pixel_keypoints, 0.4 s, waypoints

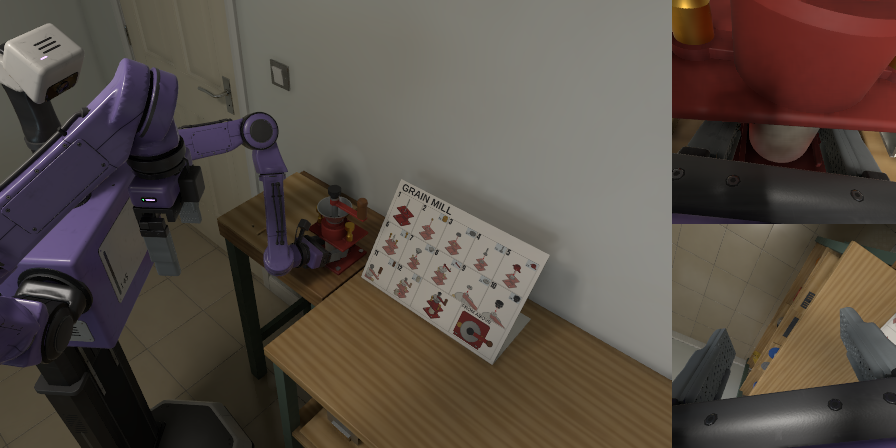R -214 21 715, 1 75 66, 7 -66 75, 94. L -3 63 1522, 71 -15 69, 65 50 -57, 65. Base. Camera 1085, -1 -75 -66

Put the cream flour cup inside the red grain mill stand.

R324414500 L437545439481545441462522443 B500500500
